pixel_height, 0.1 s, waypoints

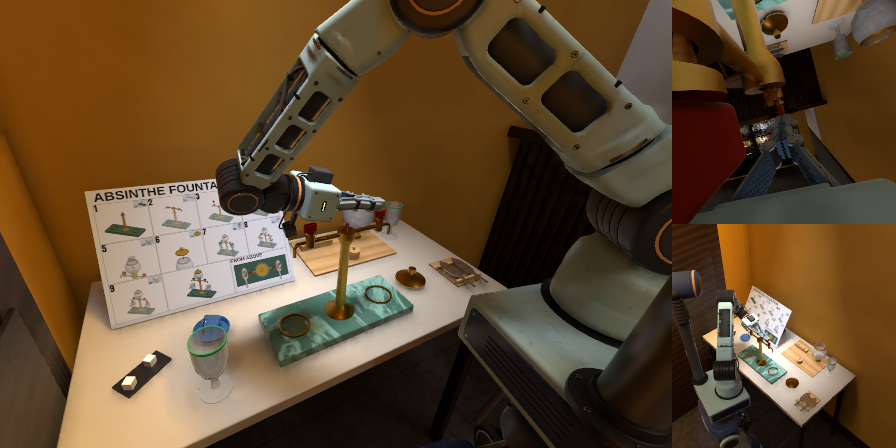R 96 247 579, 84 26 48, -50 -1 87, 0. Base. Camera 535, 3 46 89, 100 -6 0

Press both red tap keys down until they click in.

R373208277500500500501 B500500500
